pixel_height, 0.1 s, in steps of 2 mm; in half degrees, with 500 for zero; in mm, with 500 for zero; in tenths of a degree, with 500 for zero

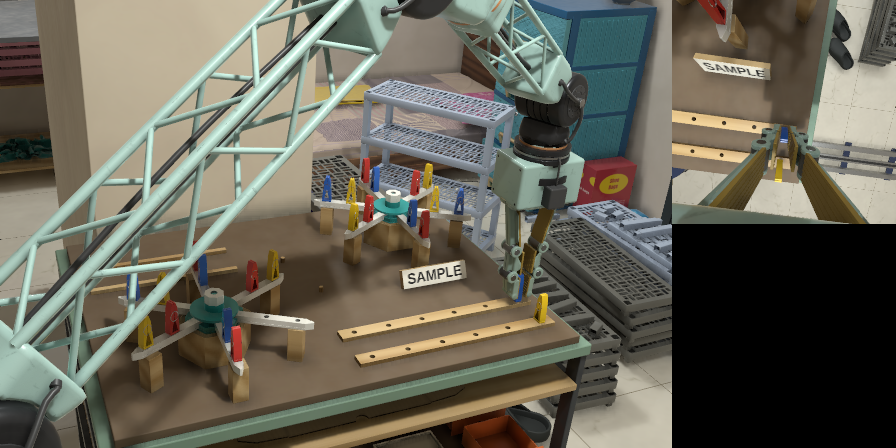R 351 709 1215, 0 100 0, 92 0 38, 15. Base. Camera 1538, 2 45 89, 100 -5 0

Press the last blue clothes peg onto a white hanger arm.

R517282415500500500485 B500500500
